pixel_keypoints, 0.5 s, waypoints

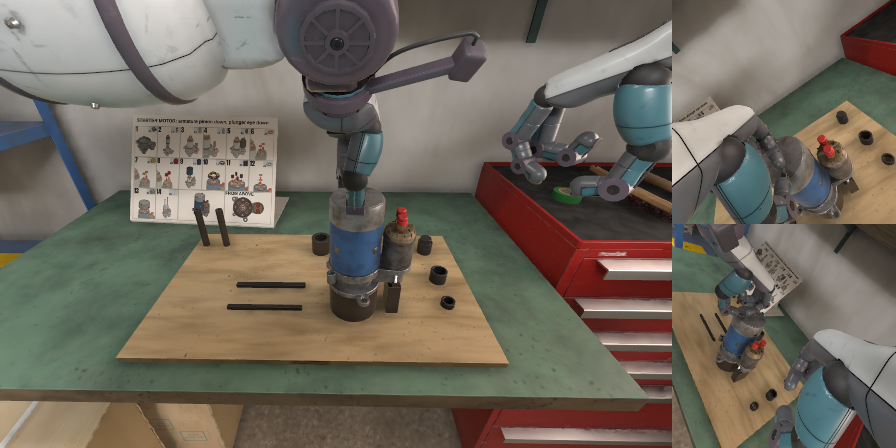R 249 -40 334, 0 85 52, -52 -45 73, 12, tips 24 36 134, 26 81 136, 9 54 93. L 27 -28 420, 0 85 52, -4 52 -85, 5, tips 24 -40 133, 27 -76 135, 9 -55 93. Base. Camera 437, 0 -86 -52

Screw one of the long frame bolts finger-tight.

R768267502735453496701436506t500500500i500500500m500500500 L521338500517475506519464495t500494500i501509500m500500499 B500500500
